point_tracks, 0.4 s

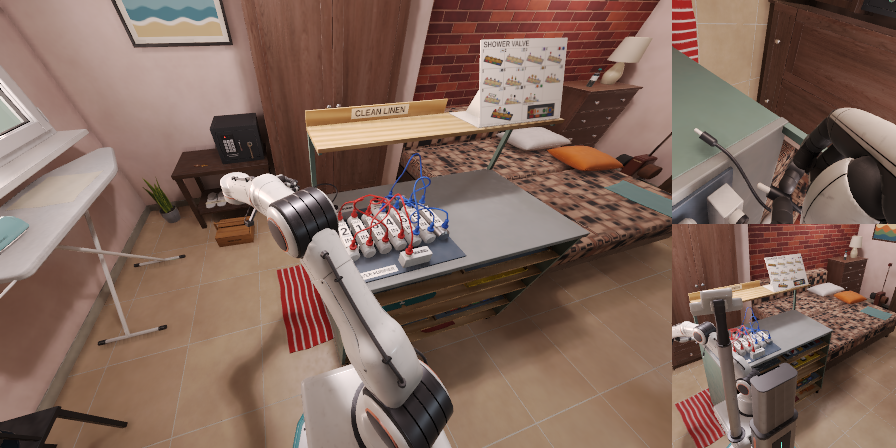R -120 -91 919, 91 17 38, -31 -32 90, 0, tips 25 51 154, 26 79 157, 9 64 89, -14 61 79, -32 60 71. Base. Head -15 43. Camera 1542, 0 -73 -68
0: (276.2, 194.6, 0.873)
1: (306.2, 201.5, 0.910)
2: (305.3, 200.4, 0.928)
3: (0.025, 0.051, 0.154)
4: (0.026, 0.079, 0.157)
5: (0.009, 0.064, 0.089)
6: (-0.014, 0.061, 0.079)
7: (-0.032, 0.060, 0.071)
base: (0.000, 0.000, 0.000)
head: (-0.262, 0.750)

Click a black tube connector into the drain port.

0: (278.9, 193.5, 0.877)
1: (308.7, 201.2, 0.910)
2: (307.8, 200.0, 0.928)
3: (0.028, 0.069, 0.145)
4: (0.029, 0.063, 0.148)
5: (0.009, 0.065, 0.086)
6: (-0.014, 0.062, 0.077)
7: (-0.032, 0.061, 0.071)
